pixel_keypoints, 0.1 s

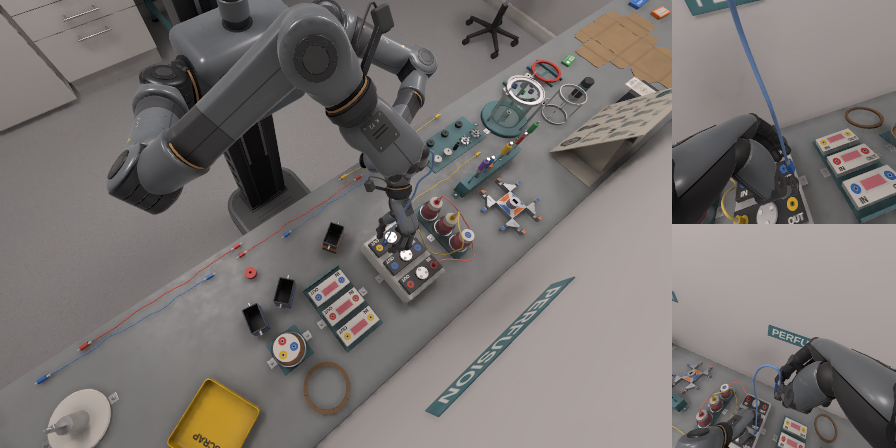R 105 -97 493, 26 11 96, 63 73 -26, 0, tips 17 42 123, 25 62 126, 6 34 114, -14 43 56. L 139 47 868, -34 61 72, -66 -70 28, 32, tips 17 -23 123, 26 -71 124, 6 -71 124, -13 -40 67. Base. Camera 1780, 6 -40 -92

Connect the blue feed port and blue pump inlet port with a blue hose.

R560359500t507540475i497459476m500497498r500500500 L572482501544515498555532501t500495500i500504500m500505500r500501500 B500500500
